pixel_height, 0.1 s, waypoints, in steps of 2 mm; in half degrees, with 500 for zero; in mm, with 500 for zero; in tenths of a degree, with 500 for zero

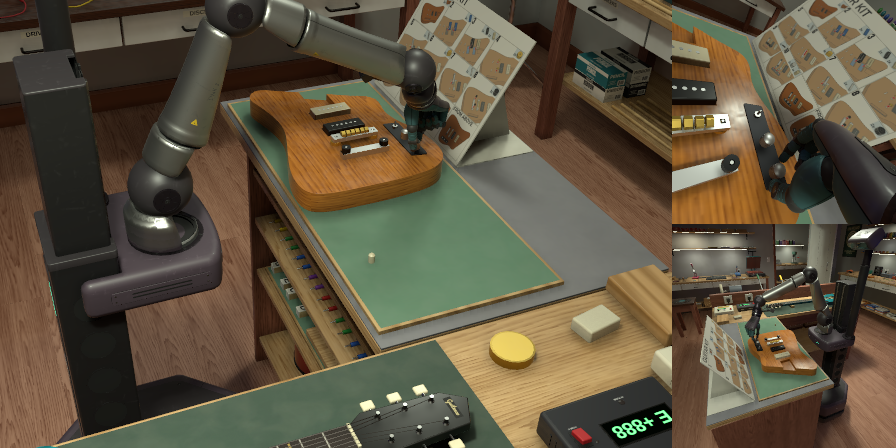R 186 894 1553, -1 100 0, 37 0 93, 13, tips 15 27 124, 15 67 125, 7 43 70, -10 40 62, -21 39 56. Base. Camera 1831, 1 58 81, 100 -2 0

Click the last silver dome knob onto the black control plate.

R416133476500499499502t500499500i499499500m499501502r500500502l500500501 B500500500
